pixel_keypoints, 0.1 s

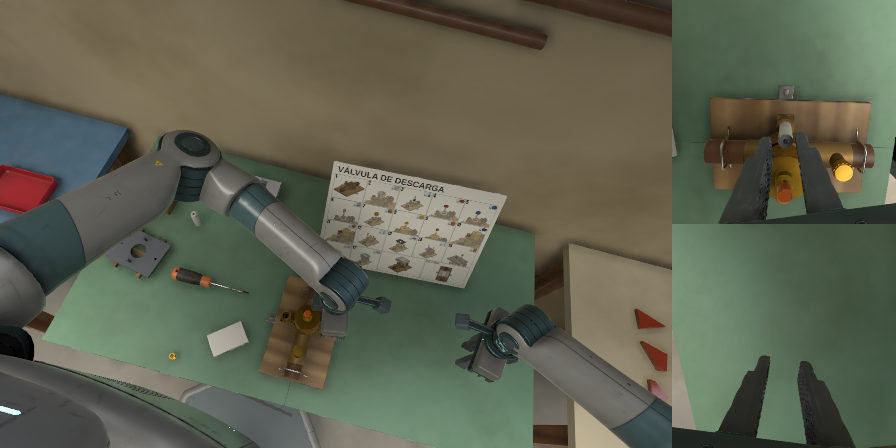R 288 292 885, -10 45 89, 48 -76 43, 31. L -16 216 904, -11 44 89, -6 89 -45, 25. Base. Camera 1037, 10 -44 -89

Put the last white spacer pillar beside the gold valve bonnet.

R651680500624709500631679500 L484592462479632466482602467 B500500500
